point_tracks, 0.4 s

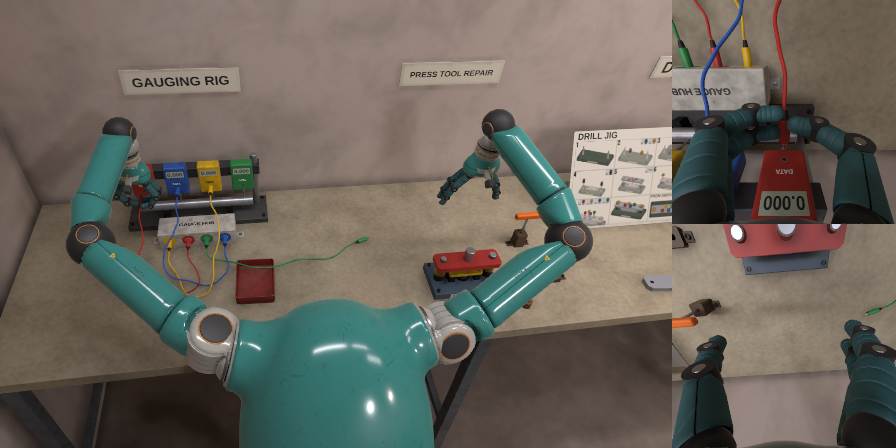R 350 -74 1327, -8 64 76, -99 5 -14, 126, tips 0 -75 146, 12 74 147, -12 74 147. L -522 -48 1355, -5 72 70, -99 4 -10, 4, tips 0 12 129, 12 -8 130, -12 -10 131. Base. Camera 1923, 5 -71 -70
0: (482.0, 161.1, 1.235)
1: (494.5, 193.8, 1.337)
2: (441.6, 195.8, 1.316)
3: (0.000, -0.075, 0.146)
4: (0.012, 0.074, 0.147)
5: (-0.012, 0.074, 0.147)
10: (129.9, 169.6, 1.271)
11: (135.8, 205.1, 1.353)
12: (145.0, 204.8, 1.356)
13: (0.000, 0.012, 0.129)
14: (0.012, -0.008, 0.130)
15: (-0.012, -0.010, 0.131)
base: (0.000, 0.000, 0.000)

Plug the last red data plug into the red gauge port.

0: (482.0, 161.1, 1.235)
1: (494.5, 193.7, 1.337)
2: (441.6, 195.8, 1.316)
10: (130.7, 170.0, 1.281)
11: (137.2, 204.9, 1.364)
12: (144.8, 204.7, 1.366)
13: (0.000, -0.006, 0.116)
14: (0.012, 0.006, 0.121)
15: (-0.012, 0.006, 0.121)
